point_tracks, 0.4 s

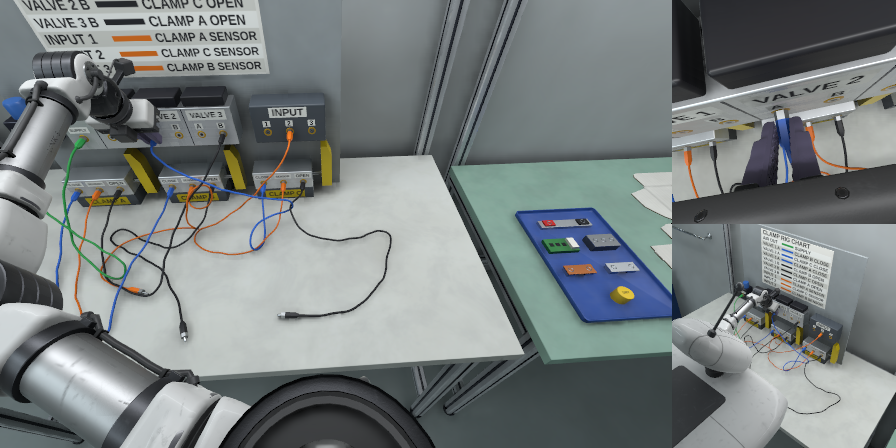R -415 -194 683, -4 14 99, 100 -5 5, 12. Base. Head -4 48. Camera 602, 0 -67 -74
0: (115.0, 109.8, 0.564)
1: (143.6, 137.3, 0.682)
2: (158.4, 136.8, 0.683)
base: (0.000, 0.000, 0.000)
head: (-0.070, 0.838)

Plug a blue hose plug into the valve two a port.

0: (115.0, 110.0, 0.564)
1: (140.0, 138.0, 0.681)
2: (162.0, 137.3, 0.684)
